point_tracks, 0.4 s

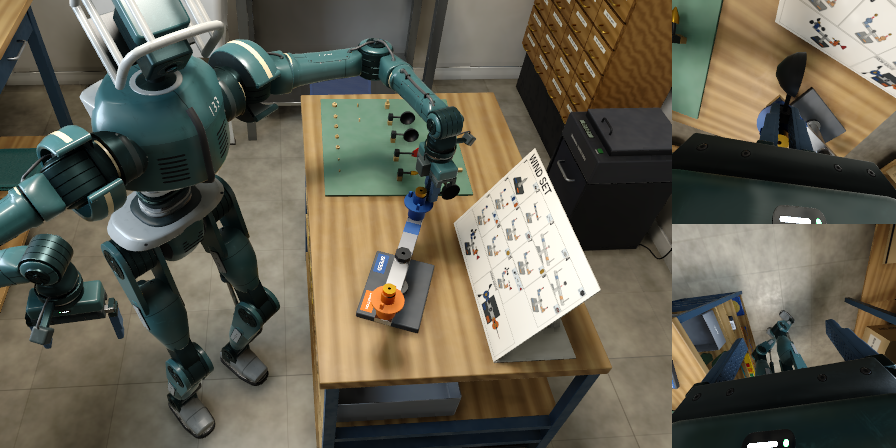R -440 194 1043, -4 68 73, -98 11 -16, 110. L 226 -72 1419, -3 68 73, 31 70 -64, 13. Base. Camera 1182, 4 -67 -74
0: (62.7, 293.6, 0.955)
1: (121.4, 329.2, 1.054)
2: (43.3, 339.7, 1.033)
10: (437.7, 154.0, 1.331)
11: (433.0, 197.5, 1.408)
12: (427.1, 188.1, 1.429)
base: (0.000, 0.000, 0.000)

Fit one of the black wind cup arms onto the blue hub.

0: (62.7, 293.6, 0.956)
1: (121.4, 329.2, 1.054)
2: (43.4, 339.7, 1.033)
10: (437.3, 154.9, 1.333)
11: (433.7, 200.0, 1.406)
12: (425.7, 187.2, 1.435)
